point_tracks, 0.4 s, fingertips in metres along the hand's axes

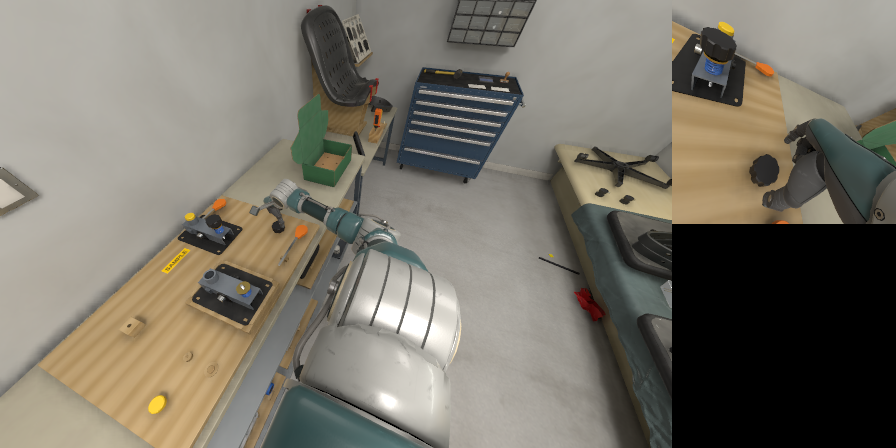R -238 -26 887, -2 63 77, -63 -61 48, 54, tips 15 -1 124, 15 94 126, 7 43 74, -10 40 66, -21 39 59. Base. Head -68 49. Camera 750, 0 -66 -75
0: (268.6, 194.3, 0.795)
1: (279.7, 222.2, 0.869)
2: (270.4, 211.1, 0.905)
3 thumb: (0.015, -0.001, 0.124)
4 index: (0.015, 0.094, 0.126)
5 middle: (0.007, 0.043, 0.074)
6 ring: (-0.010, 0.040, 0.066)
7 little: (-0.021, 0.039, 0.059)
base: (0.000, 0.000, 0.000)
head: (-1.194, 0.850)

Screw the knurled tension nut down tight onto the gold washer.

0: (269.3, 197.2, 0.804)
1: (279.8, 223.9, 0.881)
2: (271.4, 213.9, 0.913)
3 thumb: (0.015, 0.004, 0.124)
4 index: (0.015, 0.090, 0.126)
